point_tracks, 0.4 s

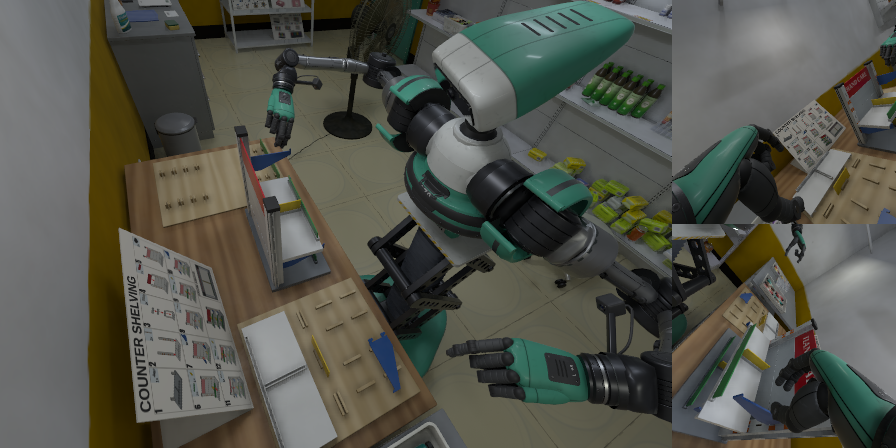R -170 -249 921, -36 77 52, 27 62 -73, 22, tips 15 28 124, 24 65 126, 6 66 126, -10 40 66, -22 39 59. L 214 213 487, -56 37 74, 82 42 40, 47, tips 15 -5 123, 15 -89 124, 6 -43 74, -10 -40 66, -22 -39 59. Base. Camera 1582, 9 -66 -75
0: (289.2, 99.9, 0.858)
1: (276.9, 136.5, 0.936)
2: (278.9, 142.5, 0.906)
3: (0.015, 0.028, 0.124)
4: (0.024, 0.065, 0.126)
5: (0.006, 0.066, 0.126)
6: (-0.010, 0.040, 0.066)
7: (-0.022, 0.039, 0.059)
10: (553.9, 354.4, 0.397)
11: (484.4, 363.4, 0.500)
12: (457.3, 353.2, 0.473)
13: (0.015, -0.005, 0.123)
14: (0.015, -0.089, 0.124)
15: (0.006, -0.043, 0.074)
16: (-0.010, -0.040, 0.066)
17: (-0.022, -0.039, 0.059)
base: (0.000, 0.000, 0.000)

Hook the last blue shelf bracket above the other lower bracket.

0: (298.1, 88.5, 0.849)
1: (292.0, 131.2, 0.918)
2: (288.3, 133.2, 0.880)
7: (-0.021, 0.039, 0.059)
10: (554.0, 354.1, 0.397)
11: (484.5, 363.2, 0.500)
12: (457.4, 353.0, 0.473)
13: (0.015, -0.004, 0.123)
14: (0.016, -0.089, 0.123)
17: (-0.021, -0.039, 0.058)
